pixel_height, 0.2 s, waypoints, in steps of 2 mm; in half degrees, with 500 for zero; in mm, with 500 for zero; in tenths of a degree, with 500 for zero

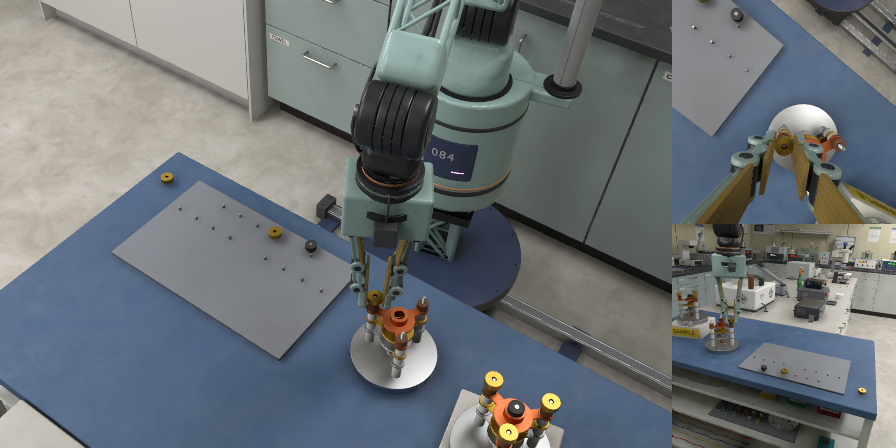R 97 930 737, 0 100 0, 100 0 -6, 23. Base. Camera 1939, 3 73 69, 100 -4 0

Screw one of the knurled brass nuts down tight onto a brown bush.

R375291504500502500477 B500500500
